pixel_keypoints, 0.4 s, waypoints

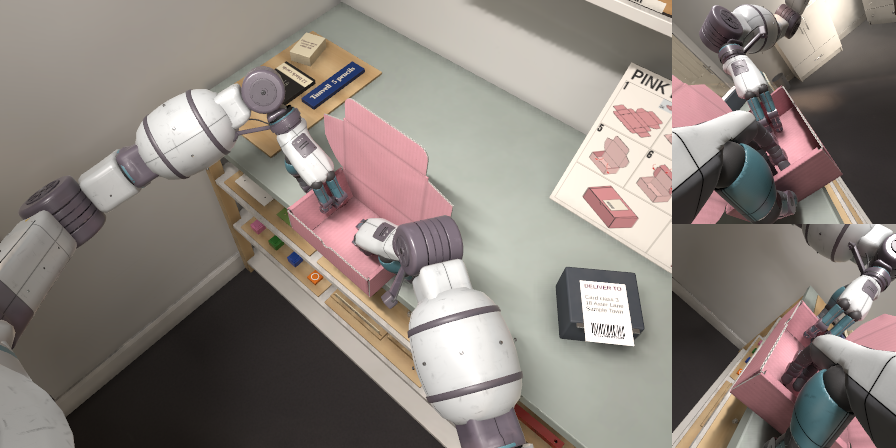R 102 73 1099, 26 40 88, -69 -56 46, 80, tips 21 8 153, 30 108 154, 5 109 155. L -36 -54 1174, 17 55 82, -68 -53 50, 23, tips 21 -37 153, 30 -81 154, 6 -81 154. Base. Camera 1780, -7 -56 -82

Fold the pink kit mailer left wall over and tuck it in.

R538523513570580510535540510t500500500i502499501m500500500 L476407516479456511487467520t500492499i499504499m500503500 B500500500
